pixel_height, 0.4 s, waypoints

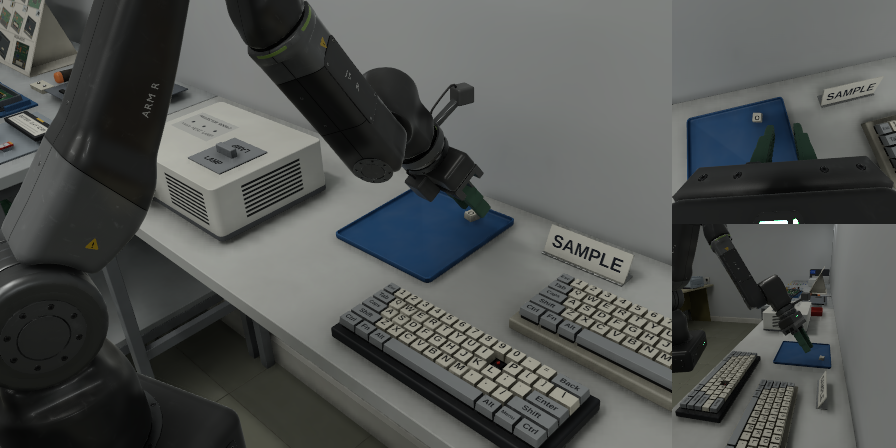R 142 505 855, 52 81 26, 53 -6 -85, 26. Camera 573, -5 52 85, 99 10 0

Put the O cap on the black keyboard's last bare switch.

R472196044513508490500
